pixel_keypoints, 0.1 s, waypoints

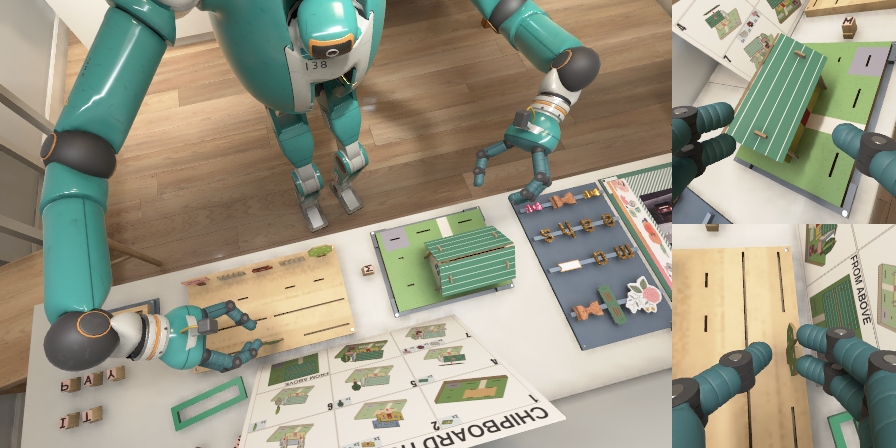R -150 191 559, 65 23 73, 19 88 -45, 16, tips 0 -17 145, 12 17 147, -12 16 146. L 305 -64 618, -45 86 24, -54 -48 70, 62, tips 0 40 140, 12 -39 140, -12 -39 140. Base. Camera 1524, -3 -36 -93

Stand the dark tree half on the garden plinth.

R358677529421656527422692524t500500500i500500499m500500500 L703361522646431496682456510t500500500i500500500m500500500 B500500500
